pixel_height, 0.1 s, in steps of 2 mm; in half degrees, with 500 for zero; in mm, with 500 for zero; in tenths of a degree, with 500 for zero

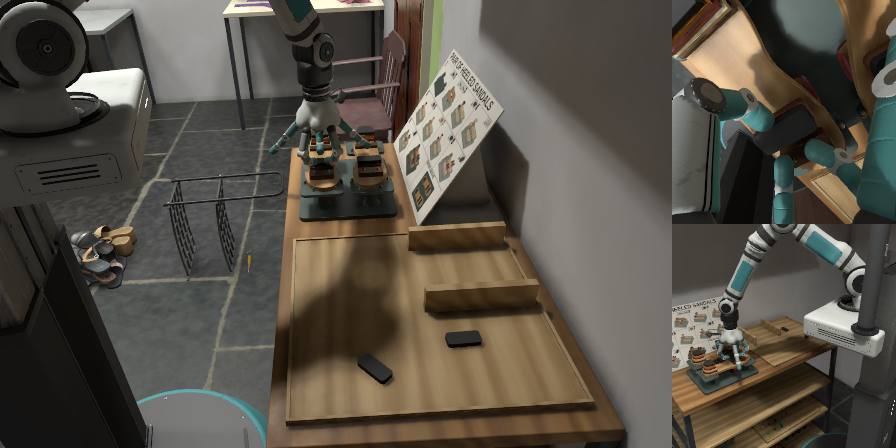R -58 539 1060, 0 100 0, 5 0 -100, 37, tips 0 -27 133, 111 -36 131, 16 22 132, -16 22 132, -111 -36 131. Base. Camera 1442, -2 56 83, 100 4 0

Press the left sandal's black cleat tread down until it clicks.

R320158451500500500492t500505500i502499498m497495500r503495500l499499498 B500500500
